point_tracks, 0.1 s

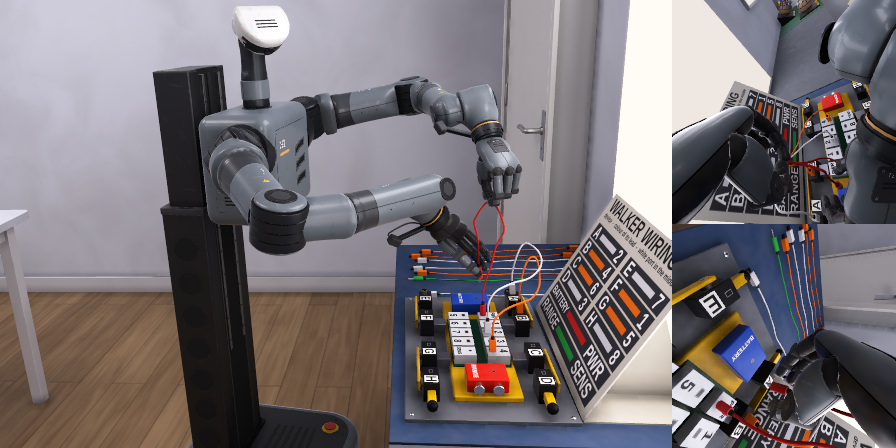R 295 95 1325, 65 74 -16, 29 -5 96, 31, tips 16 23 123, 26 70 125, 6 71 125, -15 71 121. L 321 -38 1278, 5 96 29, -29 -26 92, 0, tips 16 -38 108, 24 -49 109, 6 -45 63, -14 -43 56. Base. Camera 623, -5 -95 -30
0: (436.6, 225.7, 1.344)
1: (474.2, 269.6, 1.301)
2: (476.0, 266.7, 1.350)
3: (0.016, 0.023, 0.123)
4: (0.026, 0.070, 0.125)
5: (0.006, 0.071, 0.125)
6: (-0.015, 0.071, 0.121)
10: (494.4, 145.8, 1.244)
11: (490.4, 203.4, 1.287)
12: (495.5, 205.7, 1.269)
13: (0.016, -0.038, 0.108)
14: (0.024, -0.049, 0.109)
15: (0.006, -0.045, 0.063)
16: (-0.014, -0.043, 0.056)
base: (0.000, 0.000, 0.000)

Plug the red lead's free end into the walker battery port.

0: (437.3, 225.9, 1.343)
1: (474.9, 269.9, 1.299)
2: (476.7, 267.0, 1.348)
3: (0.017, 0.023, 0.123)
4: (0.026, 0.071, 0.125)
5: (0.006, 0.072, 0.125)
10: (494.4, 145.8, 1.244)
11: (490.4, 203.3, 1.287)
12: (495.5, 205.6, 1.269)
13: (0.019, -0.049, 0.102)
14: (0.023, -0.039, 0.101)
